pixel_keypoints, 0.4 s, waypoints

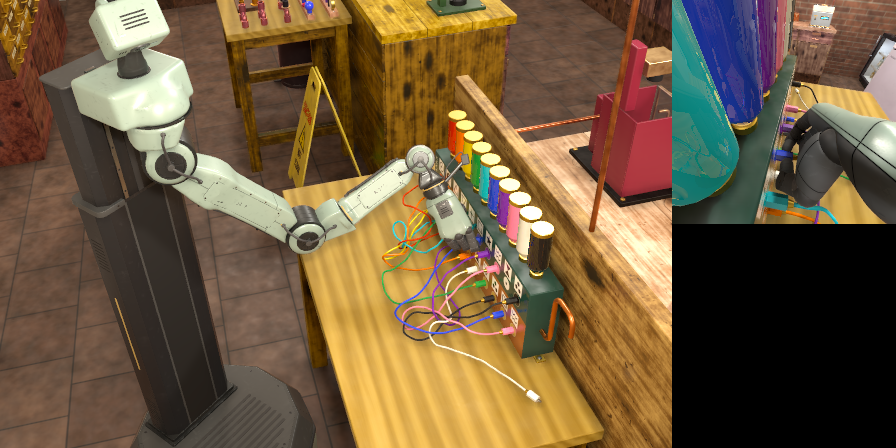R 353 49 1862, 51 58 63, 9 69 -71, 0, tips 18 42 127, 25 69 130, 8 54 76, -14 52 67. Base. Camera 1331, -6 -79 -61

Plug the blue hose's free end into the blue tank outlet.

R616487500635525499636530502t507517492i503483490m500499501r500499501 B500500500
